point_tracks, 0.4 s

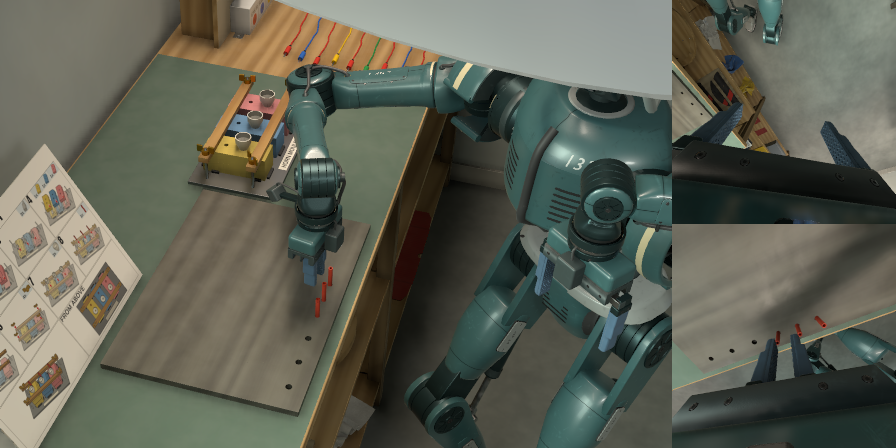R -37 83 1770, -4 74 67, 42 -60 68, 20. L 315 117 1379, -4 75 66, 57 56 -60, 110. Base. Camera 1336, 4 -75 -66
0: (315.0, 219.1, 1.689)
1: (308.3, 279.3, 1.756)
2: (318.5, 264.5, 1.783)
10: (591.8, 244.7, 1.299)
11: (609.5, 342.6, 1.340)
12: (540.0, 282.2, 1.418)
base: (0.000, 0.000, 0.000)

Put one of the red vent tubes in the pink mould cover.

0: (319.1, 235.7, 1.688)
1: (312.2, 295.5, 1.755)
2: (322.4, 280.6, 1.782)
10: (591.9, 244.7, 1.299)
11: (609.6, 342.6, 1.340)
12: (540.0, 282.1, 1.418)
